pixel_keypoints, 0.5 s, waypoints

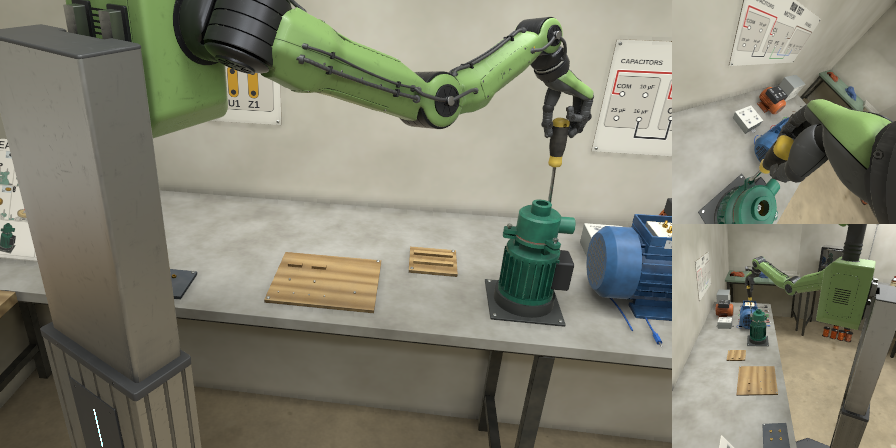R 470 -197 1232, -2 88 48, 97 -10 23, 34, tips 15 20 125, 23 71 126, 6 68 126, -10 40 66. Base. Camera 767, 2 -89 -46

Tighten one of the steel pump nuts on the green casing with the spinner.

R734273500716359502729357498t500511498i500492499m500493498r500500499 B500500500
